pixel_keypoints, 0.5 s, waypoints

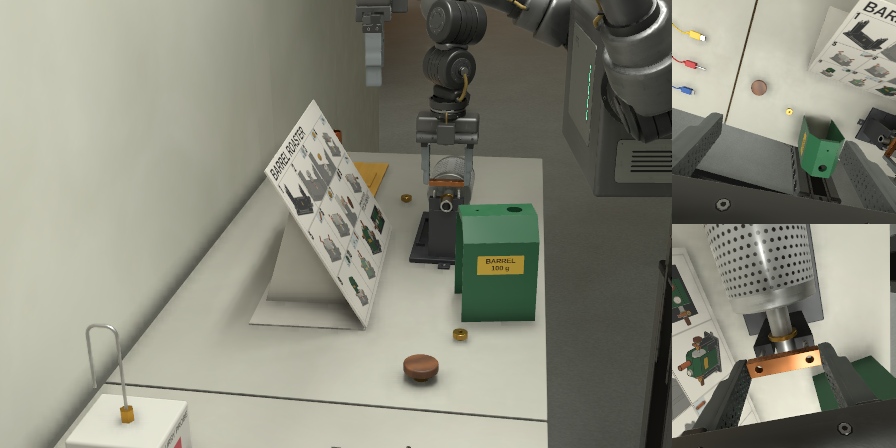R 206 -86 1741, 3 93 38, 98 5 -19, 64. L 55 -219 1314, 3 93 38, 8 -38 92, 110. Base. Camera 754, -3 -93 -38

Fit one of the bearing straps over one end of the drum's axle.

R610342502590434501629437502 L537140500 B500500500
